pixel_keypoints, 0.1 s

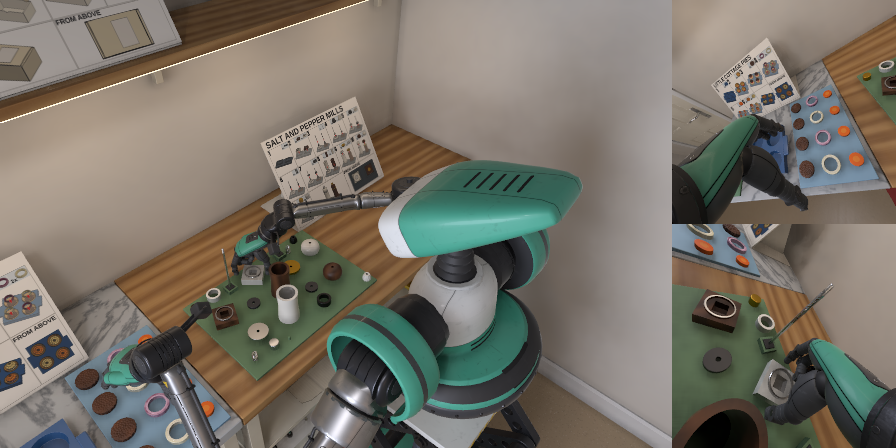R -236 133 1383, 1 76 65, -100 1 1, 50, tips 15 3 125, 15 91 126, 6 44 74, -10 40 66, -22 39 60. L -335 291 885, 0 76 66, 88 31 -35, 96, tips 15 12 123, 21 -106 124, 4 -106 125, -13 -107 122, -28 -104 102. Base. Camera 1037, 0 -76 -65

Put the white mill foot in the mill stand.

R410523501430570501402570501t500499500i500500500m500500500r500500501l500499500 L296680500
